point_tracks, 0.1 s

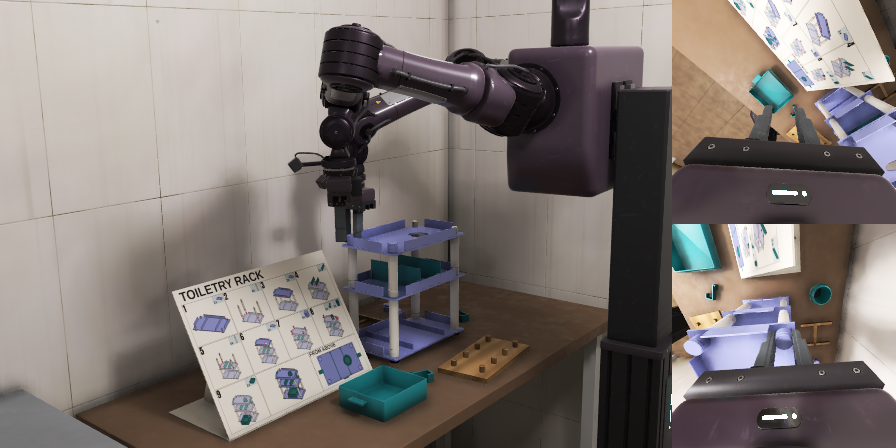R 39 32 1830, 2 98 20, -73 -12 67, 23. L 10 19 1562, 3 98 21, 1 -21 98, 34. Base. Camera 685, -3 -98 -20
0: (350.2, 186.7, 1.806)
1: (358.0, 237.8, 1.816)
2: (344.5, 235.5, 1.845)
10: (338.0, 173.8, 1.537)
11: (339.9, 229.6, 1.588)
12: (339.8, 235.4, 1.535)
base: (0.000, 0.000, 0.000)

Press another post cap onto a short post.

0: (350.6, 189.9, 1.808)
1: (354.9, 240.3, 1.825)
2: (348.6, 239.2, 1.838)
10: (337.9, 173.8, 1.537)
11: (339.9, 229.7, 1.588)
12: (339.8, 235.4, 1.536)
